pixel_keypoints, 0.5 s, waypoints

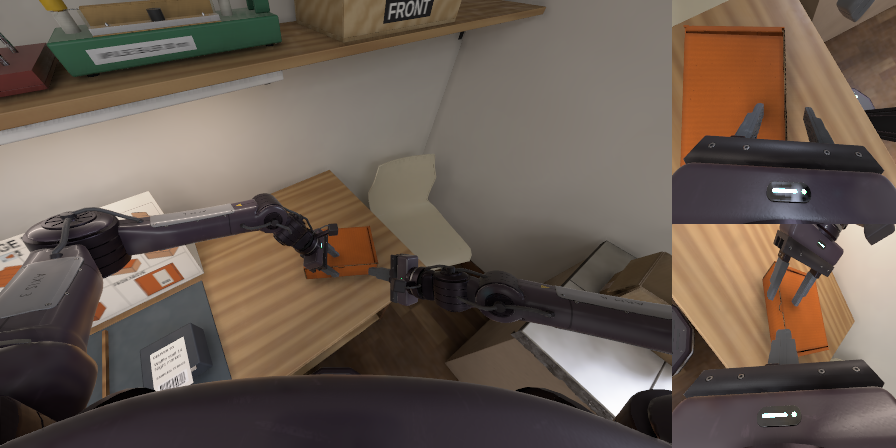R 103 129 607, -61 0 79, 1 -100 0, 0. L -4 123 690, 53 52 67, -1 79 -61, 58. Base. Head 0 52. Camera 705, 0 -62 -79

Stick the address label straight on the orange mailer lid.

R550621483512604477511579453 L479494501503532519502517483 B500500500
